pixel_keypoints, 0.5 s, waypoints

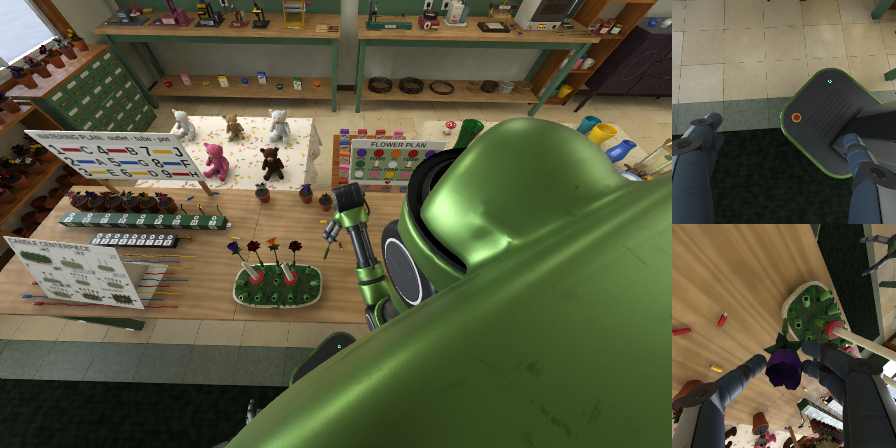R -10 38 825, -36 64 67, -52 46 -72, 37, tips 0 -28 145, 12 27 146, -12 26 146. L -254 712 856, 5 9 100, 98 16 -6, 126, tips 0 75 145, 12 -74 147, -12 -74 147. Base. Head -42 57. Camera 1810, 1 -53 -85

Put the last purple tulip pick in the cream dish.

R492490530483519515478528525t500508498i500492498m500493498 L421816500451782500415770500 B500500500
